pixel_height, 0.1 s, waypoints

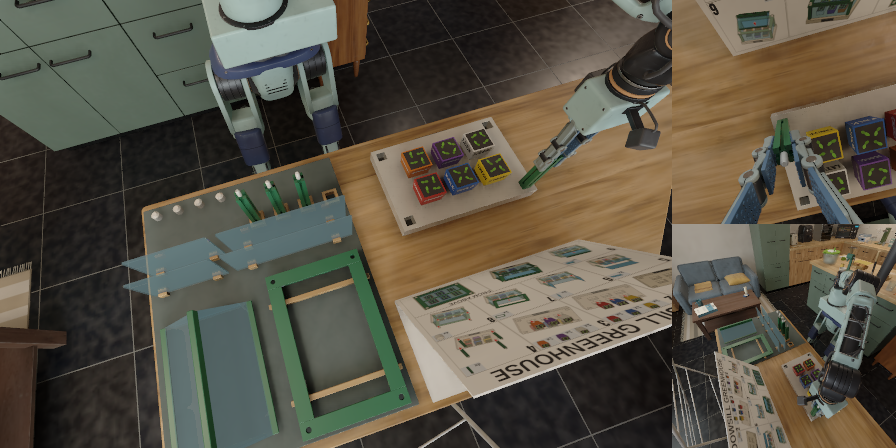R 390 538 344, -1 100 0, -95 -1 -31, 19. Base. Camera 673, -4 93 37, 100 4 0

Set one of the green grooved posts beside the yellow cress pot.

R548160127500500499492 B500500500
